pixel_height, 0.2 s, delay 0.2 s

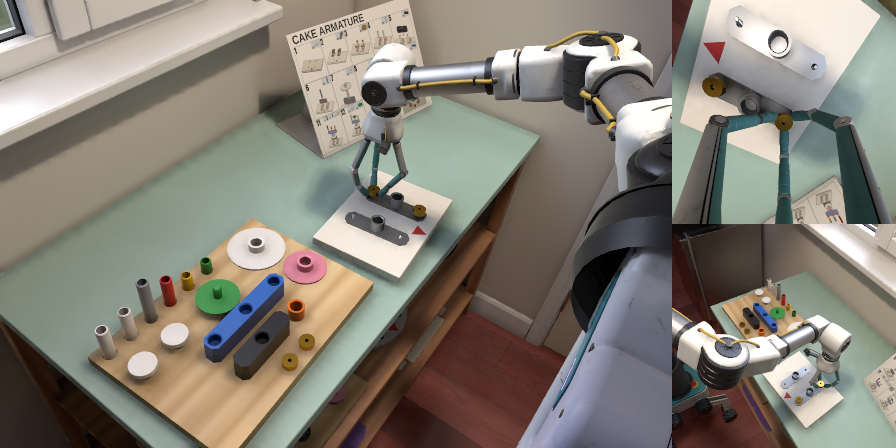R 136 782 947, 0 100 0, -85 0 53, 22, tips 0 -18 198, 15 9 199, -15 9 199. Base. Camera 830, 5 69 73, 100 -7 0

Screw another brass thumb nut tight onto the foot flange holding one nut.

R373188048500627500485t500509497i484493494m512491495
